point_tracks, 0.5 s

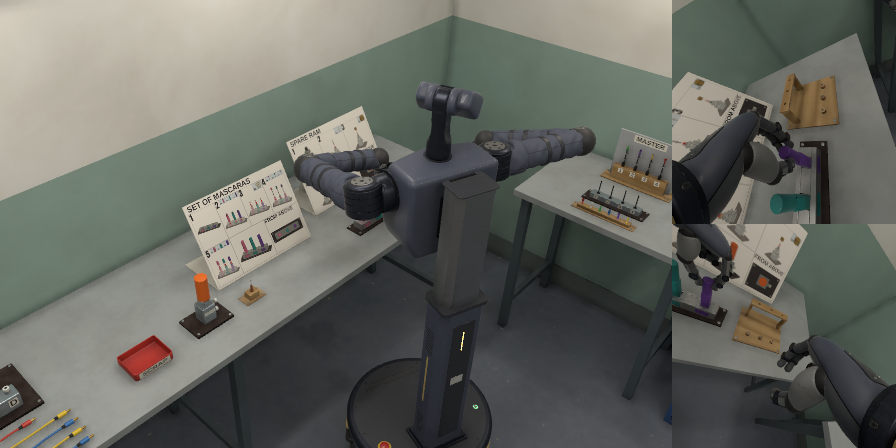R 453 -179 2487, 1 81 59, -45 -53 72, 34, tips 15 23 124, 23 71 126, 6 71 125, -10 40 66, -21 39 60. L 192 -138 2533, 2 78 62, -24 61 -76, 12, tips 15 -33 124, 25 -59 125, 6 -60 125, -10 -43 56, -22 -41 51. Base. Camera 1494, 0 -81 -59
0: (460.8, 146.3, 2.416)
1: (461.6, 178.2, 2.467)
2: (453.2, 171.3, 2.506)
3: (0.015, 0.023, 0.124)
4: (0.023, 0.071, 0.126)
5: (0.006, 0.071, 0.125)
6: (-0.010, 0.040, 0.066)
7: (-0.021, 0.039, 0.060)
10: (386.8, 159.7, 2.459)
11: (385.2, 188.9, 2.521)
12: (386.8, 184.1, 2.545)
13: (0.015, -0.033, 0.124)
14: (0.025, -0.059, 0.125)
15: (0.006, -0.060, 0.125)
16: (-0.010, -0.043, 0.056)
17: (-0.022, -0.041, 0.051)
base: (0.000, 0.000, 0.000)

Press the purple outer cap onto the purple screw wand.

0: (460.7, 146.4, 2.416)
1: (461.6, 178.2, 2.467)
2: (453.2, 171.3, 2.506)
4: (0.023, 0.072, 0.126)
10: (386.7, 154.8, 2.445)
11: (384.8, 185.1, 2.504)
12: (386.8, 179.1, 2.535)
13: (0.015, -0.028, 0.124)
14: (0.025, -0.065, 0.125)
15: (0.007, -0.066, 0.125)
17: (-0.021, -0.041, 0.051)
